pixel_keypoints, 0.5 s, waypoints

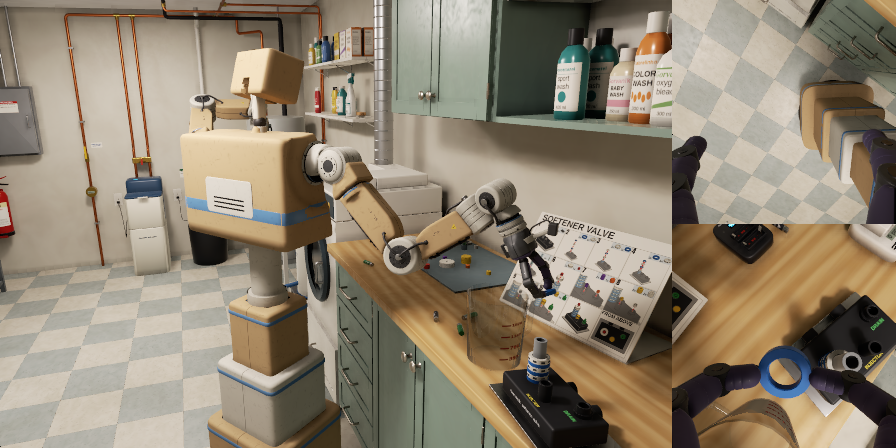R 451 150 1075, 44 89 -7, -57 23 -79, 35, tips 0 -26 130, 0 26 130. L -290 -151 2008, 2 97 26, 79 14 -60, 126, tips 0 75 146, 0 -74 147. Base. Camera 642, -2 -97 -26

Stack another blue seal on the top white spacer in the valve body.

R682528501710598495706608506t500503499i500497499 L425397501440445501414440501 B487483445
